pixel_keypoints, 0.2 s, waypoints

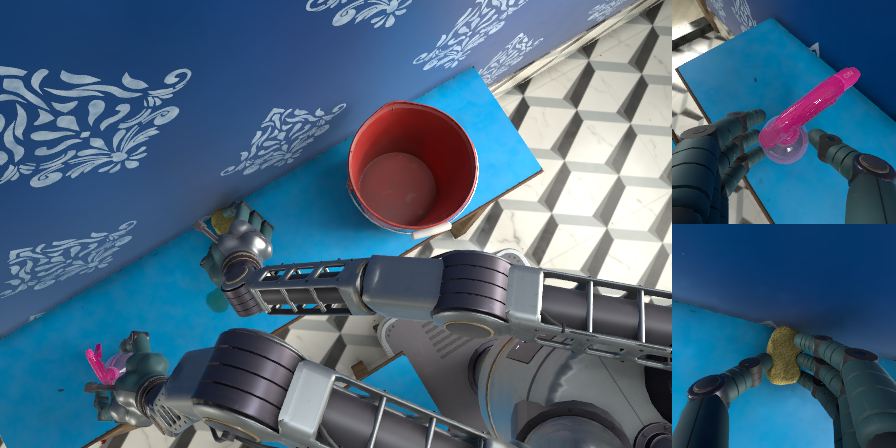R -263 20 1347, -27 -31 91, 70 -71 -4, 41, tips 0 -34 231, 37 29 233, 0 35 235, -37 33 234. L -507 352 1278, -61 2 80, 15 -98 14, 81, tips 0 57 232, 37 -42 235, 0 -52 235, -37 -47 235. Camera 1996, 1 -15 -99

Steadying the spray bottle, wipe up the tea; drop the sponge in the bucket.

R396544478385527480398508480t500506499i500499500m500494499r500496499 L302736500291690499282750500t500500500i500506500m500501500r500500500
